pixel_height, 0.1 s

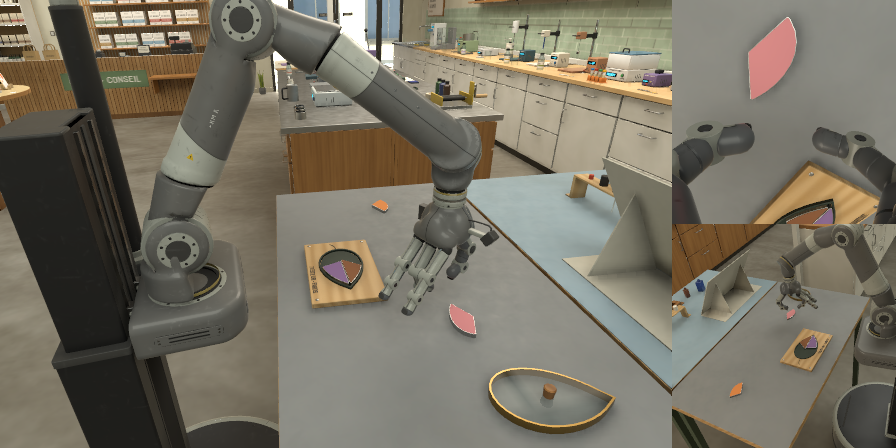R 195 488 719, -1 100 1, -79 -1 -61, 48, tips 0 -37 158, 30 125 156, 0 34 161, -30 124 157. Base. Camera 570, -1 44 90, 100 3 0

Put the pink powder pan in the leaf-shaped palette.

R452289076499537499501t500500500i500501500m500501500r500500500 B500500500
